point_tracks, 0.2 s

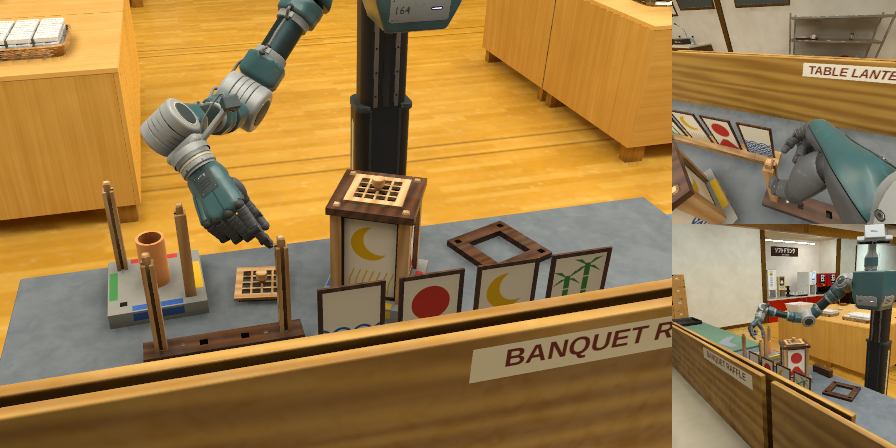R -113 13 1102, 60 64 48, 19 47 -86, 25, tips 15 20 124, 15 75 126, 6 44 74, -10 40 66, -21 39 59. Base. Camera 800, 0 -86 -51
0: (211.5, 180.3, 1.044)
1: (261.9, 224.4, 1.121)
2: (264.8, 238.0, 1.083)
3: (0.015, 0.020, 0.124)
4: (0.015, 0.075, 0.126)
5: (0.006, 0.044, 0.074)
6: (-0.010, 0.040, 0.066)
7: (-0.021, 0.039, 0.059)
base: (0.000, 0.000, 0.000)

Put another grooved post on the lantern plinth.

0: (215.8, 185.1, 1.049)
1: (265.6, 228.7, 1.126)
2: (268.7, 242.3, 1.088)
4: (0.015, 0.074, 0.126)
